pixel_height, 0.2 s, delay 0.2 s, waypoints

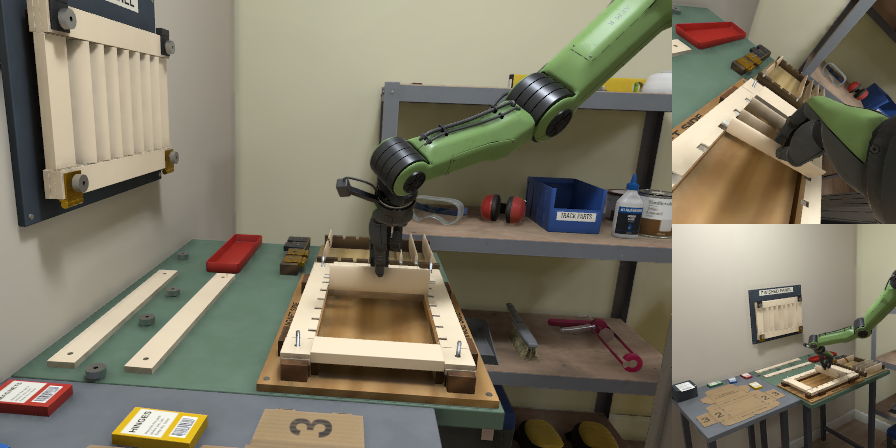R 87 281 859, 0 100 2, 6 -2 100, 0, tips 14 39 124, 23 54 125, 6 55 125, -10 43 56. Base. Camera 364, 1 23 97, 100 -4 0

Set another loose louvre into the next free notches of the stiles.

R375275066500500500499t503518493i498489495m500492496r500500500 B500500500
